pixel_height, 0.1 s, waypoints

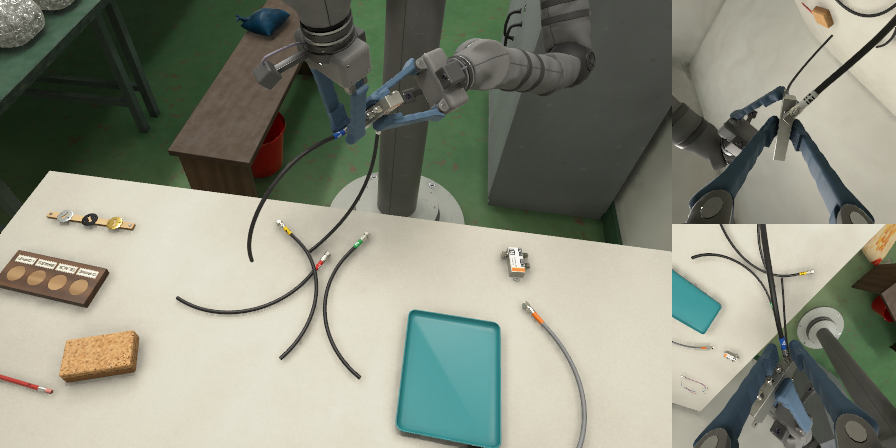R 0 486 573, 12 99 11, -65 -1 76, 18. L 48 470 587, -75 -13 -65, 47 59 -66, 16. Camera 753, -3 78 62, 100 4 0

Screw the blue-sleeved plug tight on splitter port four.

R347126266500499499482 L378110284499500500484
